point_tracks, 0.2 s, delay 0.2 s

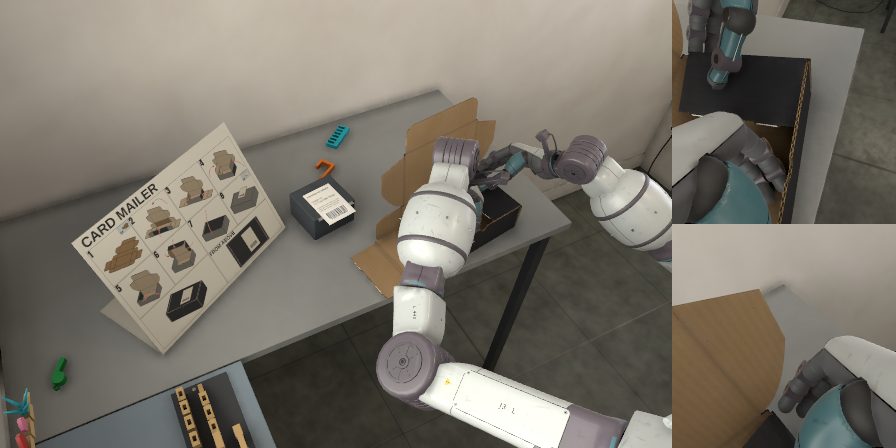R 371 -115 1451, -76 47 46, 15 -55 82, 66, tips 25 17 154, 30 100 155, 6 107 154. L 307 45 1354, 1 96 29, -33 28 -90, 57, tips 22 -16 153, 29 -95 154, 6 -93 152. Base. Camera 1081, 0 -66 -75
0: (527.2, 151.8, 1.397)
1: (484.6, 185.6, 1.416)
2: (482.6, 168.8, 1.487)
3: (0.025, 0.017, 0.154)
4: (0.030, 0.100, 0.155)
5: (0.006, 0.107, 0.154)
10: (469.5, 192.3, 1.319)
11: (464.6, 247.5, 1.319)
12: (468.6, 237.3, 1.389)
13: (0.022, -0.016, 0.153)
14: (0.029, -0.095, 0.154)
15: (0.006, -0.093, 0.152)
base: (0.000, 0.000, 0.000)

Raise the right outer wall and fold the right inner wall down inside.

0: (527.6, 157.0, 1.382)
1: (482.2, 189.4, 1.416)
2: (487.5, 171.2, 1.490)
3: (0.020, 0.010, 0.153)
4: (0.030, 0.105, 0.155)
5: (0.006, 0.105, 0.154)
10: (468.2, 194.7, 1.326)
11: (463.5, 249.9, 1.322)
12: (467.7, 239.9, 1.394)
13: (0.021, -0.017, 0.153)
14: (0.029, -0.097, 0.155)
15: (0.006, -0.097, 0.154)
